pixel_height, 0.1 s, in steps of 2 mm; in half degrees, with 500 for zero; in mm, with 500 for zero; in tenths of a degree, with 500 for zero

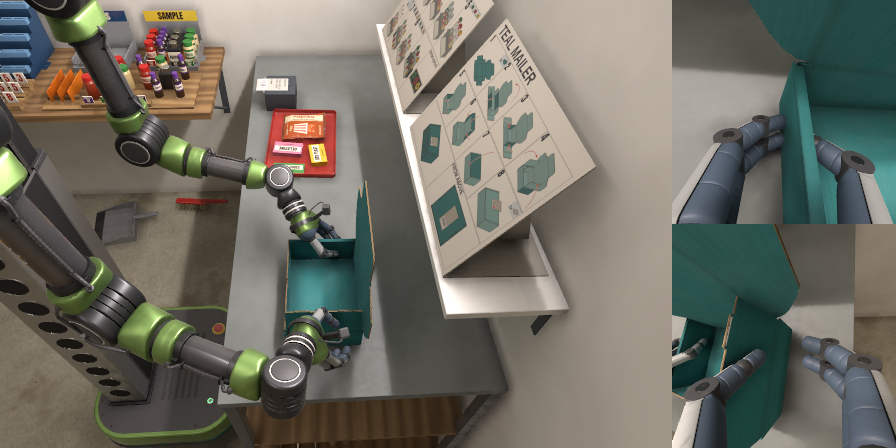R 21 859 407, 48 78 41, 25 33 -91, 39, tips 0 -29 145, 12 28 147, -12 28 146. L 19 951 707, 69 71 -15, -8 -13 -99, 4, tips 0 16 142, 12 -5 145, -12 -5 146. Base. Camera 1806, 2 77 64, 100 -2 0

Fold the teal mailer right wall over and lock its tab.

R338320470491505502501t500499501i500501500m500500500 L334249425500500501496t500482492i500516492m500519490 B500500500
